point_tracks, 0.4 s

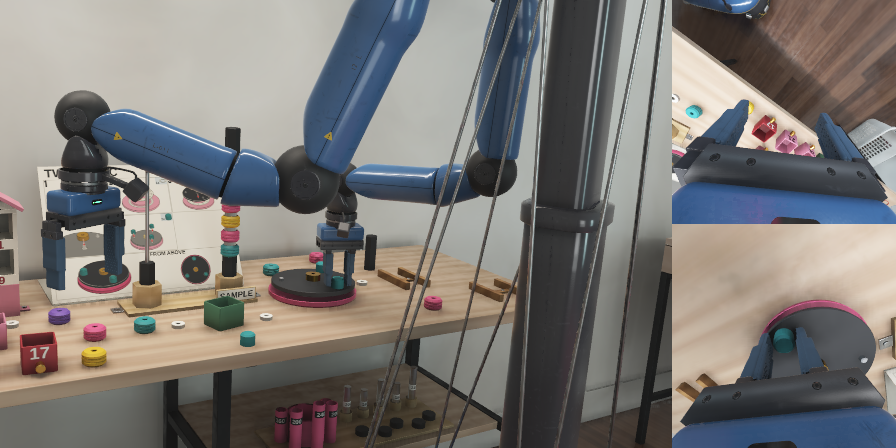R 4 122 1624, -5 98 21, -97 0 -25, 35. L -363 70 1073, -6 98 21, -51 15 -85, 94. Base. Camera 1273, 6 -98 -21
0: (339.6, 225.1, 1.598)
1: (348.7, 278.2, 1.630)
2: (324.6, 278.7, 1.617)
10: (83.4, 190.0, 1.047)
11: (52.0, 280.1, 1.024)
12: (114.7, 263.6, 1.121)
base: (0.000, 0.000, 0.000)

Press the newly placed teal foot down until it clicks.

0: (339.7, 220.1, 1.596)
1: (350.3, 273.2, 1.629)
2: (323.2, 273.8, 1.614)
10: (83.4, 190.0, 1.048)
11: (52.0, 280.1, 1.024)
12: (114.6, 263.7, 1.121)
